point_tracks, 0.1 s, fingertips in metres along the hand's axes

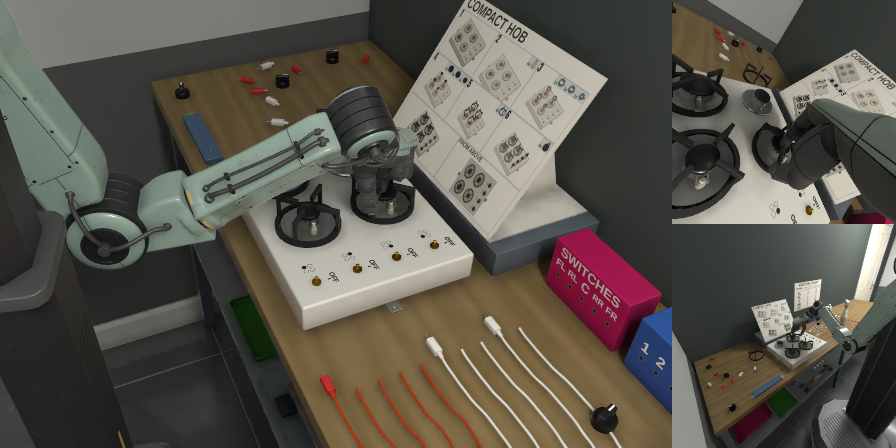R 65 -47 1062, 5 71 71, 34 -68 65, 18, tips 20 31 148, 21 81 149, 8 54 76, -13 52 67. Base. Camera 1559, 1 -77 -64
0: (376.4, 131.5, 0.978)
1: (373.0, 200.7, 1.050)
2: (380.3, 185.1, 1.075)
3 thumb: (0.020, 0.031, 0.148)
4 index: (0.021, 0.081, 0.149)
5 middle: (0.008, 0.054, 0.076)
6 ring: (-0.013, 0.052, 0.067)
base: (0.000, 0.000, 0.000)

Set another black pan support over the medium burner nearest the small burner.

0: (376.5, 132.0, 0.978)
1: (372.9, 201.4, 1.050)
2: (380.4, 185.4, 1.076)
3 thumb: (0.020, 0.030, 0.148)
4 index: (0.021, 0.082, 0.149)
5 middle: (0.008, 0.053, 0.076)
